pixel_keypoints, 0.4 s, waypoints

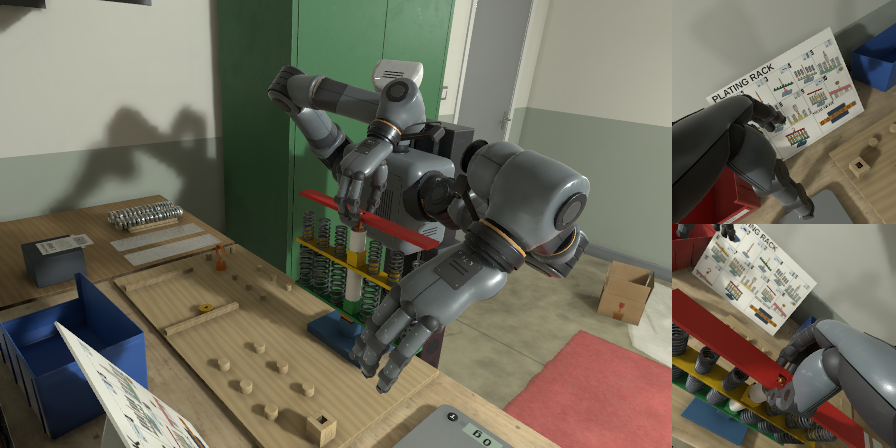R 47 -23 819, -8 92 37, -72 21 -67, 28, tips 17 23 123, 25 67 124, 6 67 125, -14 43 56. L 79 135 513, -22 81 55, 80 -18 58, 96, tips 17 13 122, 29 -106 123, 6 -107 125, -18 -107 121. Camera 1486, 6 -92 -38

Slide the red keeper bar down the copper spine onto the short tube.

R529393505529485499517490511t503532489i499484495m500483493r500500500 L601555500
